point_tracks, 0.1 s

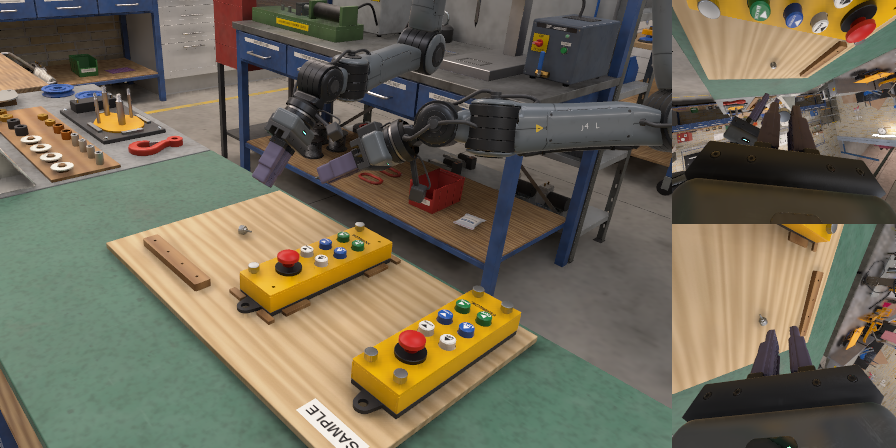R -133 -88 1075, -50 86 -4, -28 -21 -94, 18. L -11 -86 985, -83 33 44, -45 7 -89, 16. Base. Camera 565, 5 -88 -47
0: (296.0, 120.6, 1.081)
1: (267.6, 178.8, 1.093)
2: (259.3, 172.9, 1.058)
10: (390.0, 145.2, 0.932)
11: (323.3, 172.4, 0.969)
12: (333.1, 172.6, 1.002)
base: (0.000, 0.000, 0.000)

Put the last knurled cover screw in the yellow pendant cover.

0: (281.0, 126.1, 1.077)
1: (256.8, 182.9, 1.117)
2: (247.8, 182.1, 1.080)
10: (392.3, 144.9, 0.935)
11: (330.1, 177.6, 0.978)
12: (333.8, 174.3, 0.996)
